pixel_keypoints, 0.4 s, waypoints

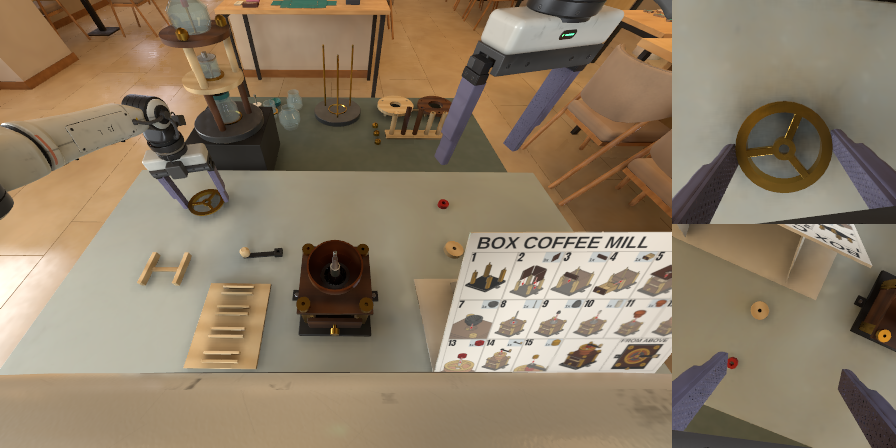R 228 -122 376, 0 59 81, -96 21 -16, 118. L -374 -69 679, 0 59 81, 97 -19 14, 100. Base. Head 0 54. Camera 537, 0 -58 -81

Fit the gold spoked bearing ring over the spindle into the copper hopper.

R692256497679374498603395498 L352402373398451395353464391 B500500500
